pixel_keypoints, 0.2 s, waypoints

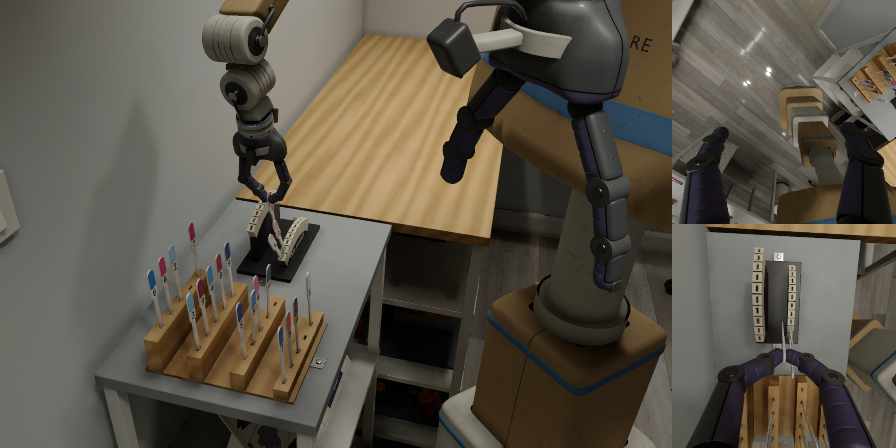R -120 -50 1175, 6 72 69, 96 14 -24, 0, tips 0 -7 145, 0 6 146. L 127 -9 447, -2 84 54, -50 -48 72, 126, tips 0 75 146, 0 -74 147. Base. Camera 770, 2 -84 -54

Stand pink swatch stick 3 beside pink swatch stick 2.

R428379500t500514493i500479488 L719218499617412499769563500 B500500500
